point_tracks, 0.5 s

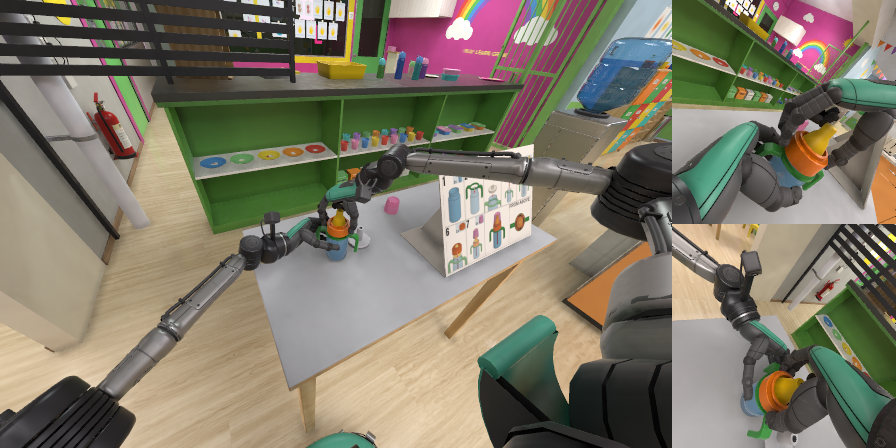R 5 0 580, -5 76 65, -88 -34 34, 58, tips 15 9 125, 24 82 126, 7 82 125, -10 41 66, -21 40 59. L -3 35 611, 94 26 24, 1 66 -75, 54, tips 15 -10 124, 21 -79 125, 4 -79 125, -12 -77 122, -27 -74 109. Base. Head -27 33. Camera 488, 6 -76 -65
0: (339.6, 182.6, 0.503)
1: (350.5, 228.5, 0.567)
2: (323.9, 218.1, 0.594)
3: (0.015, 0.009, 0.125)
4: (0.024, 0.082, 0.126)
5: (0.007, 0.082, 0.125)
6: (-0.010, 0.041, 0.066)
7: (-0.021, 0.040, 0.059)
10: (290.5, 224.7, 0.582)
11: (333.9, 245.7, 0.584)
12: (333.7, 226.8, 0.639)
13: (0.015, -0.010, 0.124)
14: (0.021, -0.079, 0.125)
15: (0.004, -0.079, 0.125)
16: (-0.012, -0.077, 0.122)
17: (-0.027, -0.074, 0.109)
base: (0.000, 0.000, 0.000)
head: (-0.470, 0.577)

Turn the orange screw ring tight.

0: (340.0, 182.3, 0.503)
1: (346.8, 226.6, 0.572)
2: (326.8, 219.7, 0.589)
3: (0.016, 0.035, 0.120)
4: (0.023, 0.067, 0.124)
5: (0.006, 0.067, 0.122)
6: (-0.010, 0.041, 0.063)
7: (-0.021, 0.040, 0.056)
10: (290.5, 224.9, 0.583)
11: (333.9, 243.8, 0.589)
12: (333.7, 228.8, 0.634)
13: (0.016, -0.040, 0.119)
14: (0.020, -0.063, 0.122)
15: (0.005, -0.070, 0.123)
16: (-0.012, -0.074, 0.122)
17: (-0.027, -0.075, 0.109)
head: (-0.469, 0.576)
